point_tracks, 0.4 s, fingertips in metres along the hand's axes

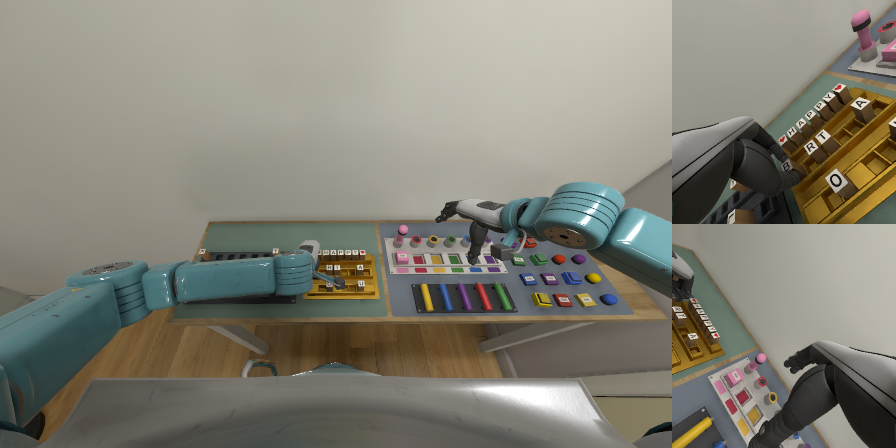R 272 31 508, 1 60 80, -29 -76 58, 96, tips 15 -12 123, 21 106 124, 4 106 125. L -62 122 624, 0 61 80, 1 80 -61, 3, tips 15 -35 124, 16 -60 125, 7 -45 62. Base. Head 0 53. Camera 625, 0 -61 -80
0: (482.6, 200.5, 0.412)
1: (471.6, 258.4, 0.475)
2: (440.6, 217.5, 0.542)
3 thumb: (0.015, -0.012, 0.123)
4 index: (0.021, 0.106, 0.124)
5 middle: (0.004, 0.106, 0.125)
10: (308.6, 243.9, 0.529)
11: (312.4, 270.6, 0.617)
12: (312.8, 263.1, 0.631)
13 thumb: (0.015, -0.035, 0.124)
14 index: (0.016, -0.060, 0.125)
15 middle: (0.007, -0.045, 0.062)
base: (0.000, 0.000, 0.000)
head: (0.001, 0.920)

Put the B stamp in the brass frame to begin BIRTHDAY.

0: (482.5, 200.4, 0.412)
1: (471.5, 258.4, 0.475)
2: (440.5, 217.5, 0.542)
10: (308.7, 244.4, 0.530)
11: (312.5, 270.7, 0.619)
12: (312.9, 263.6, 0.632)
13 thumb: (0.015, -0.034, 0.124)
14 index: (0.016, -0.061, 0.125)
